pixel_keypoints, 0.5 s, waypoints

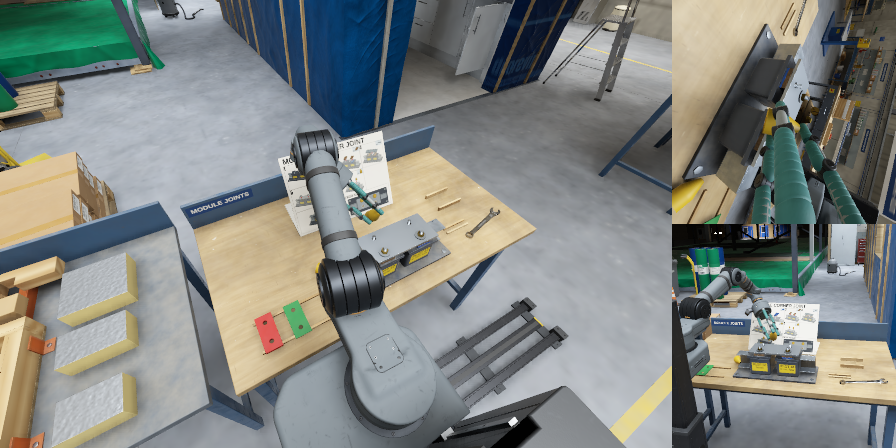R 124 -35 898, 74 62 24, 65 -75 -8, 47. Base. Camera 1637, 0 -66 -76

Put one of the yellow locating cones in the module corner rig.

R527458494561486463565461476 B500500500
